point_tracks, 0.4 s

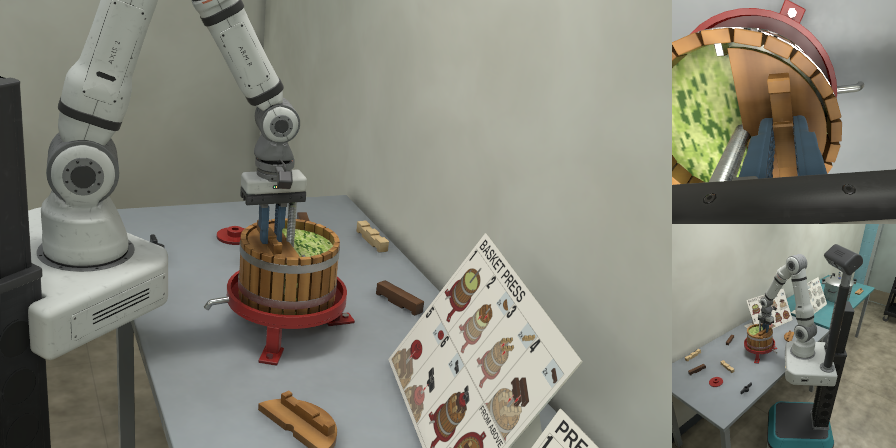R -120 22 1632, -8 91 40, -94 7 -34, 16. Base. Camera 1629, 8 -92 -39
0: (273.3, 173.9, 1.585)
1: (279.3, 234.0, 1.638)
2: (260.7, 235.4, 1.626)
base: (0.000, 0.000, 0.000)

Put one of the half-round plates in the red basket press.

0: (273.5, 173.9, 1.585)
1: (281.9, 233.9, 1.640)
2: (258.1, 235.6, 1.625)
